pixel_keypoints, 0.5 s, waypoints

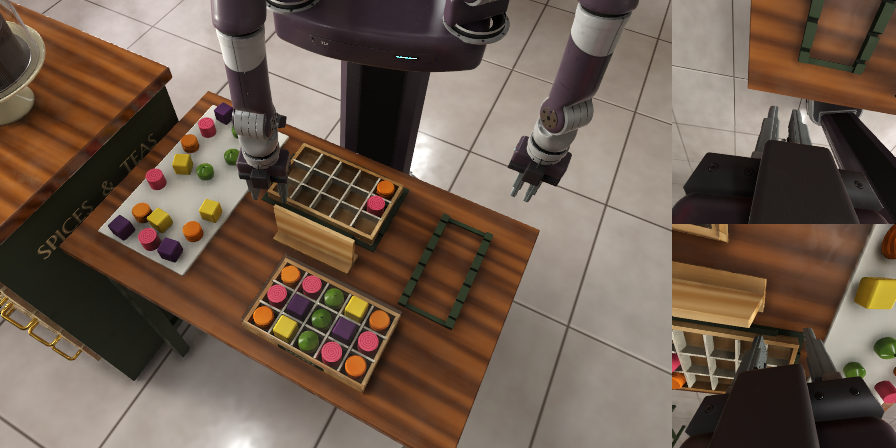R -139 -65 1051, 0 52 85, -99 -10 7, 50. L 380 -67 1012, 0 53 85, -88 -41 25, 16. Base. Camera 939, 0 -52 -85

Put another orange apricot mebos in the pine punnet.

R339437470372491473339485473 L705392500676444500693455500 B500500500
